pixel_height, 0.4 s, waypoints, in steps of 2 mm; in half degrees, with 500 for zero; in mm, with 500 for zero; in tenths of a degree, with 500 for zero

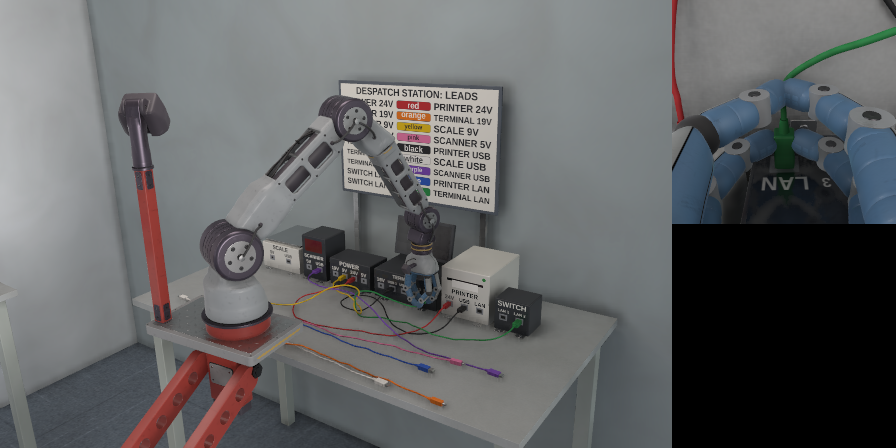R 213 814 1742, -1 100 -1, -79 0 61, 0, tips 18 -3 147, 18 5 147, -18 12 145, -18 -12 145. Base. Camera 1661, -1 31 95, 100 4 0

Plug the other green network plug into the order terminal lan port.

R420299424501500499517t500485500i500513500m500506501r500494501 B500500500
